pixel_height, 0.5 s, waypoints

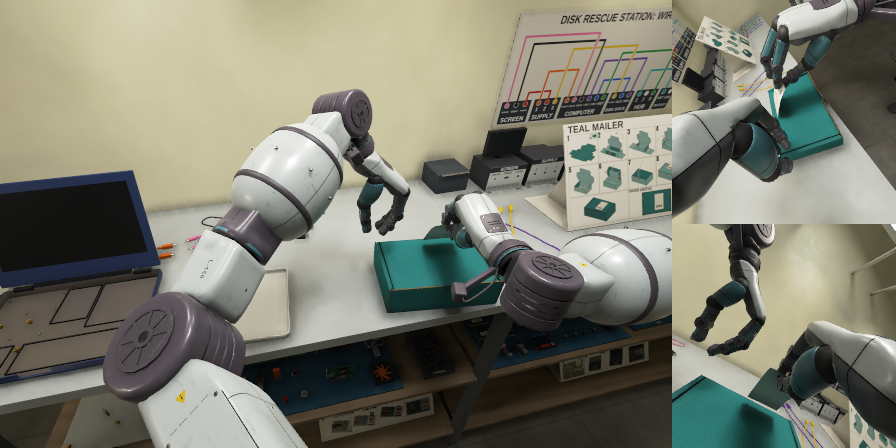R 234 406 554, -6 67 74, -6 -75 66, 0, tips 21 50 152, 29 66 155, 5 67 154. L 79 425 582, -20 98 -6, -94 -21 -26, 15, tips 21 -41 153, 30 -76 155, 6 -76 155. Base. Camera 586, -1 58 81, 100 2 0

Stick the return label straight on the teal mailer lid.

R449243139t500506498i500495498m500498499 L374224161500500500501t500500500i500500499m500500500 B500500500
